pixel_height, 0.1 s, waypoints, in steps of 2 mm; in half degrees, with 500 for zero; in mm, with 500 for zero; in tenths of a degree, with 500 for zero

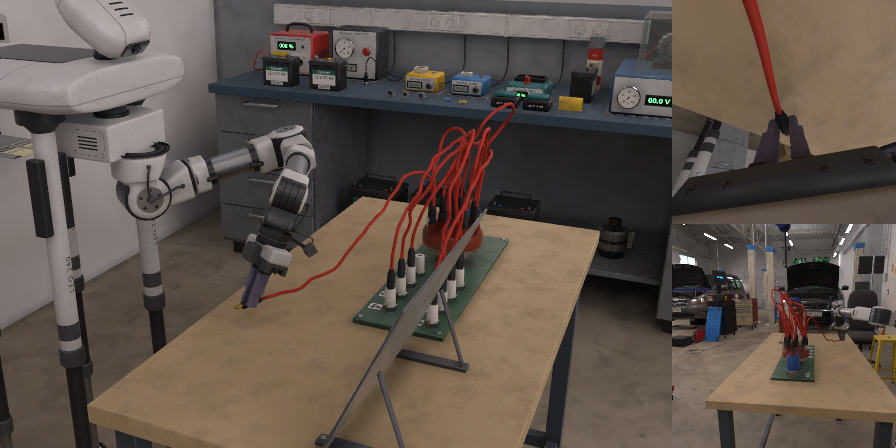R -171 699 1424, -35 91 -23, 53 -1 -85, 15. Base. Camera 1566, 0 35 94, 100 0 0

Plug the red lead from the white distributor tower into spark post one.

R277281445512519471485 B500500500
